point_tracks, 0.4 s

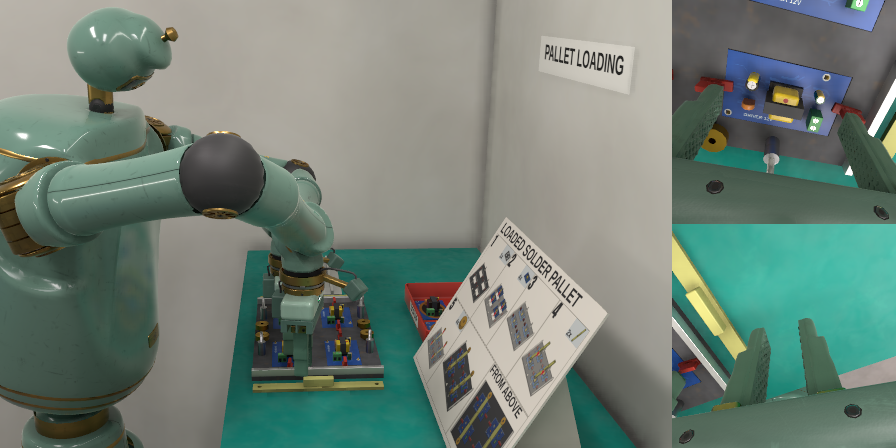R -50 213 1158, -1 96 27, -13 27 -95, 24. L -84 199 1348, -1 96 28, 7 28 -96, 90. Base. Camera 611, 1 -96 -28
0: (302.1, 288.5, 1.125)
1: (304.7, 355.8, 1.179)
2: (299.8, 368.6, 1.137)
10: (287.6, 270.9, 1.315)
11: (288.4, 347.8, 1.296)
12: (287.9, 321.9, 1.401)
base: (0.000, 0.000, 0.000)

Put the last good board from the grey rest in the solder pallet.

10: (299.1, 278.5, 1.320)
11: (300.1, 355.3, 1.301)
12: (298.6, 328.8, 1.406)
